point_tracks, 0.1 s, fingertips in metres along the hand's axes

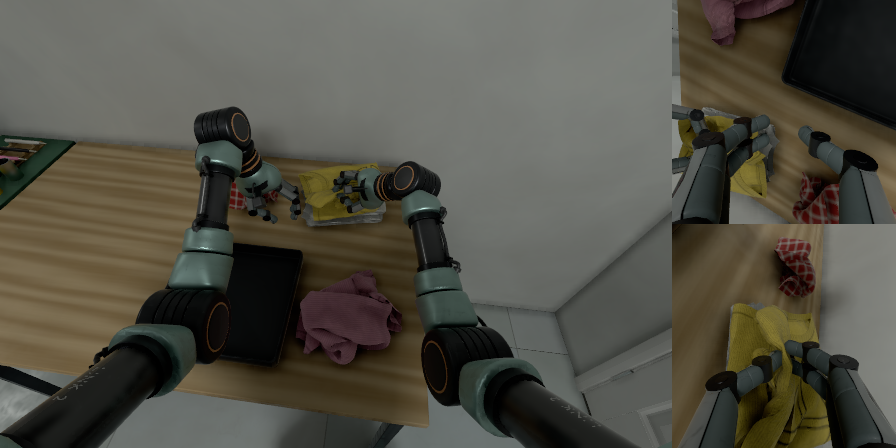R 12 -79 792, -59 -1 80, -11 -99 -10, 0, tips 0 -8 142, 12 8 145, -12 8 145. L -121 -22 719, 30 59 75, -94 32 13, 31, tips 0 25 146, 12 -23 147, -12 -23 147. Base. Head 0 49. Camera 1442, 0 -66 -75
0: (373.2, 187.5, 0.695)
1: (340.3, 195.3, 0.793)
2: (339.4, 187.3, 0.791)
3 thumb: (0.000, -0.008, 0.142)
4 index: (0.012, 0.008, 0.145)
5 middle: (-0.012, 0.008, 0.145)
10: (255.4, 176.2, 0.629)
11: (271.3, 216.8, 0.723)
12: (292.0, 209.5, 0.716)
13 thumb: (0.000, 0.025, 0.146)
14 index: (0.012, -0.023, 0.147)
15 middle: (-0.012, -0.023, 0.147)
base: (0.000, 0.000, 0.000)
head: (-0.001, 0.851)

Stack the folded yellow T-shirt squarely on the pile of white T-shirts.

0: (374.5, 191.6, 0.693)
1: (341.0, 199.1, 0.790)
2: (340.1, 191.0, 0.788)
3 thumb: (0.000, 0.011, 0.131)
4 index: (0.012, -0.009, 0.137)
5 middle: (-0.012, -0.009, 0.137)
10: (255.4, 176.2, 0.629)
11: (271.2, 216.8, 0.723)
12: (292.0, 209.5, 0.716)
13 thumb: (0.000, 0.024, 0.146)
14 index: (0.012, -0.023, 0.146)
15 middle: (-0.012, -0.024, 0.147)
